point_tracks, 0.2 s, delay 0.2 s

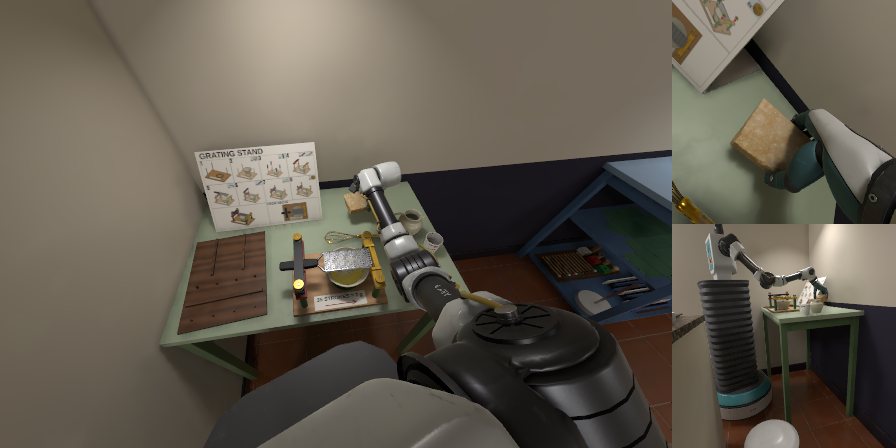R 113 -87 880, 8 65 76, -37 -69 62, 61, tips 18 7 125, 20 84 125, 4 83 125, -13 82 121, -28 81 110. Base. Head -26 49. Camera 1548, 0 -66 -75
0: (364.6, 176.3, 0.789)
1: (368.7, 207.5, 0.855)
2: (359.3, 194.5, 0.905)
3: (0.018, 0.007, 0.125)
4: (0.020, 0.084, 0.125)
5: (0.004, 0.083, 0.125)
6: (-0.013, 0.082, 0.121)
7: (-0.028, 0.081, 0.110)
base: (0.000, 0.000, 0.000)
head: (-0.449, 0.849)

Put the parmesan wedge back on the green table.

0: (364.0, 180.4, 0.838)
1: (364.9, 209.2, 0.906)
2: (361.9, 198.2, 0.950)
3: (0.017, 0.049, 0.115)
4: (0.021, 0.061, 0.122)
5: (0.005, 0.072, 0.123)
6: (-0.013, 0.076, 0.121)
